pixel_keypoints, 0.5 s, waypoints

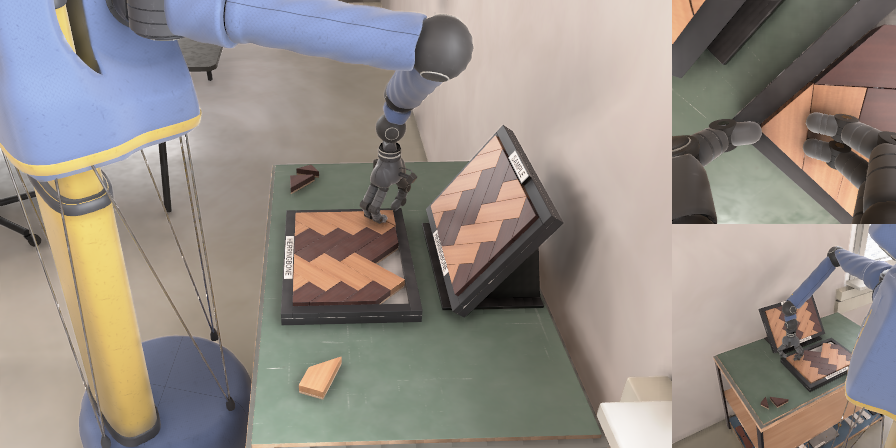R 140 -28 1908, 0 83 56, -69 41 -60, 45, tips 0 -35 159, 15 32 160, -15 32 160. Base. Camera 1094, 0 -83 -55

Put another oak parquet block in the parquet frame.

R549417496556465497540481494t500499500i500502500m500502500 B500500500
